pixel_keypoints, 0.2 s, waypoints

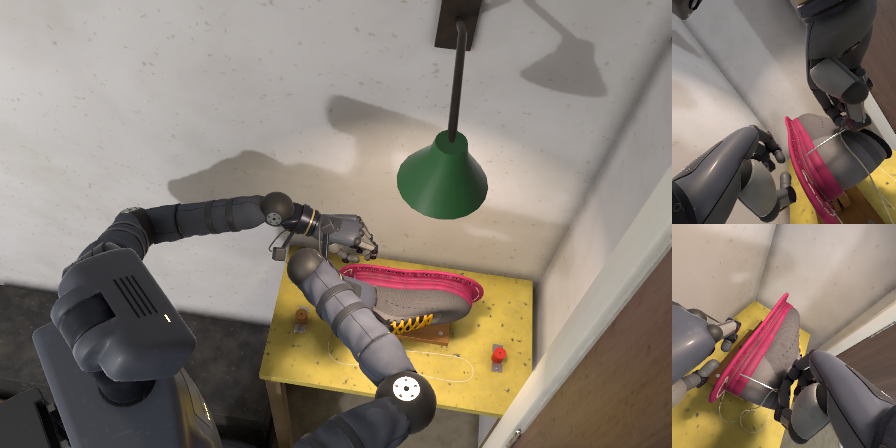R 36 167 1427, -9 41 91, 98 20 0, 0, tips 18 39 106, 20 51 107, 6 44 69, -10 41 61, -21 40 56. L 61 78 1489, 52 59 62, -83 18 53, 5, tips 18 -33 107, 18 -62 108, 6 -43 74, -10 -40 66, -22 -39 59. Base. Camera 1487, 1 -55 -83

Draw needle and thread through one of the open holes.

R524590501512616501524620501t501503499i501497498m500500500l500500500 L499503499522553499532550499t500500500i500500500m501500500r500500500l500500500 B500500500
